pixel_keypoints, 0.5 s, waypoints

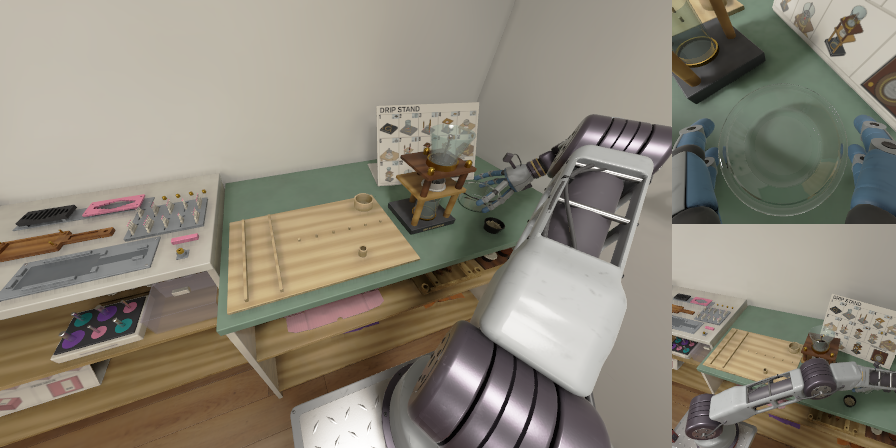R 521 -110 810, -61 37 69, 38 -63 68, 126, tips 18 -83 141, 18 83 141, -18 82 142, -18 -82 142. Head -18 43. Camera 1313, 0 -74 -68

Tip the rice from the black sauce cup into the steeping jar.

R686415474t500500500i500500500m500500500r500500500 E499500
